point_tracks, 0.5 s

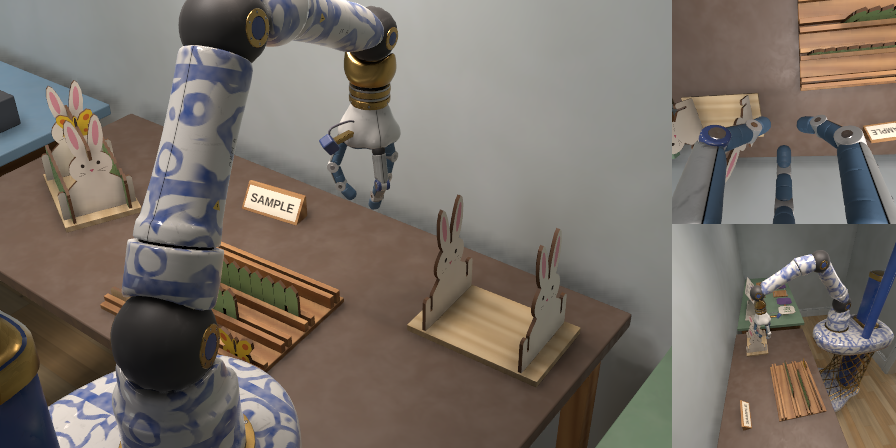R 49 -49 1385, 0 85 53, -33 -50 80, 35, tips 0 -26 147, 22 13 147, -22 13 146. Base. Camera 1765, -4 -83 -56
0: (368.3, 119.2, 1.322)
1: (373.7, 199.5, 1.363)
2: (360.7, 182.6, 1.408)
3: (0.000, -0.026, 0.147)
4: (0.022, 0.013, 0.147)
5: (-0.022, 0.013, 0.146)
base: (0.000, 0.000, 0.000)

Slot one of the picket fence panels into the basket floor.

0: (318.4, 133.3, 1.340)
1: (315.1, 212.0, 1.383)
2: (316.8, 193.4, 1.429)
